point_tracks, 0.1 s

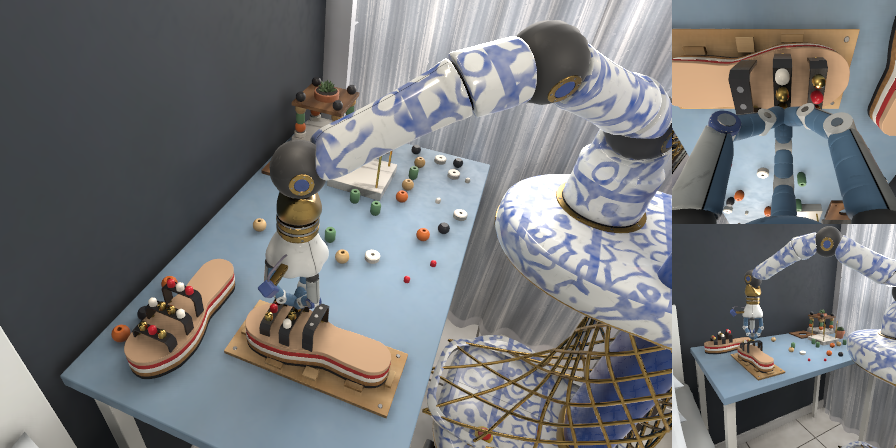R -63 122 773, -7 76 65, -62 -54 57, 0, tips 0 -6 142, 4 3 142, -6 3 143. Base. Camera 1490, 6 -76 -65
0: (296.5, 244.1, 0.696)
1: (299.0, 302.9, 0.768)
2: (291.9, 295.1, 0.779)
3: (0.000, -0.006, 0.142)
4: (0.004, 0.003, 0.142)
5: (-0.006, 0.003, 0.143)
base: (0.000, 0.000, 0.000)

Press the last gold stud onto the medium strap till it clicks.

0: (296.1, 252.2, 0.705)
1: (299.0, 309.6, 0.776)
2: (292.0, 301.8, 0.788)
3: (0.000, -0.005, 0.141)
4: (-0.003, -0.002, 0.138)
5: (0.000, 0.000, 0.138)
